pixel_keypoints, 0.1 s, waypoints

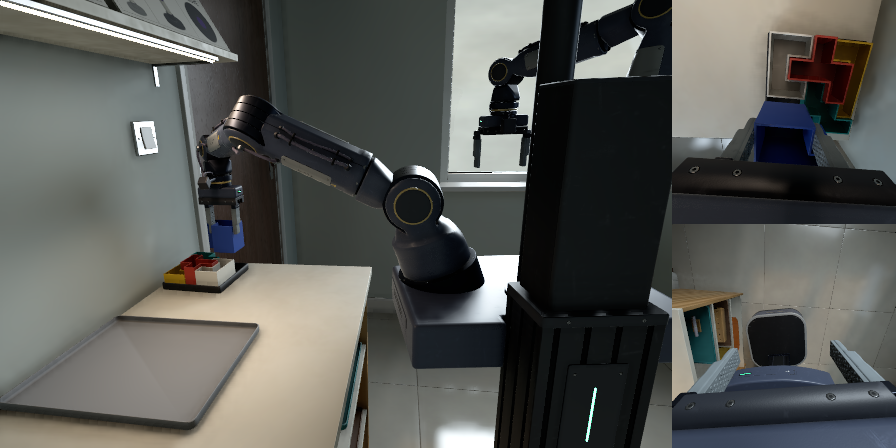R 436 -164 1033, 4 96 26, 100 -3 -2, 110. L -311 14 1082, 3 96 26, -97 -3 23, 62. Base. Camera 431, -3 -96 -27

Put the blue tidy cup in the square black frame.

R665337500637408500686405500 L385459506378520505400522508 B500500500
